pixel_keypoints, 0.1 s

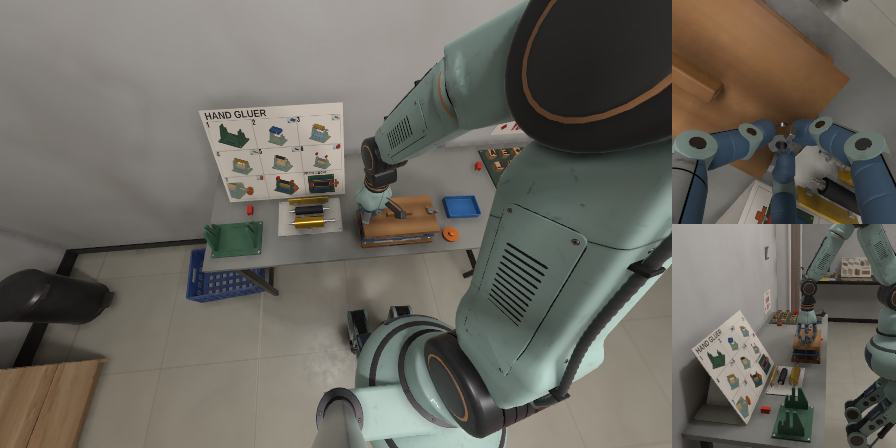R 97 -30 673, 0 44 90, -98 18 -8, 14, tips 0 -16 146, 12 6 146, -14 8 145. Base. Camera 703, 0 -44 -90

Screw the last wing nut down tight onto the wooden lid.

R537451507535484505528485507t499510495i497496498m506491495 B500500500
